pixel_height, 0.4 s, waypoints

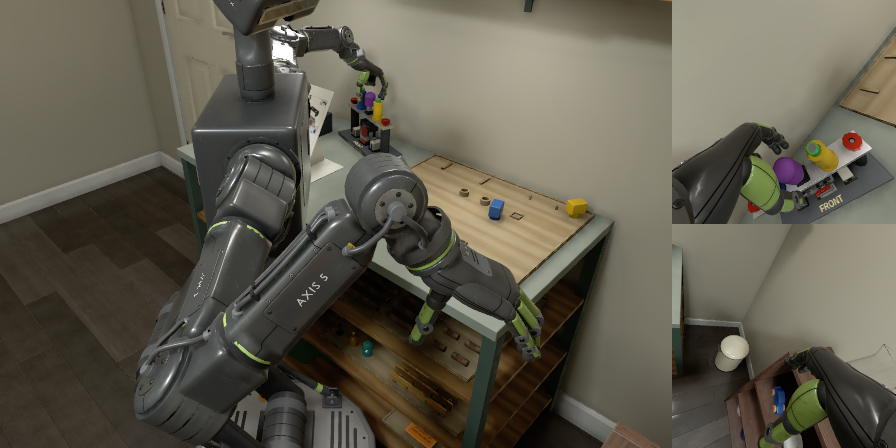R 147 442 438, 0 100 0, 100 0 -1, 96, tips 15 -12 123, 21 106 124, 4 106 125, -13 107 122, -28 104 102. L 108 620 1708, -1 100 -2, -90 -1 -43, 63, tips 15 -8 125, 24 -85 126, 7 -85 125, -10 -40 61, -22 -40 55. Base. Camera 801, -1 55 84, 100 1 0

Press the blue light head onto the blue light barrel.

R468334359500500500500t500500500 L370096182502500499499t500500500i500500500m500500500r500500504l501501504 B500500500
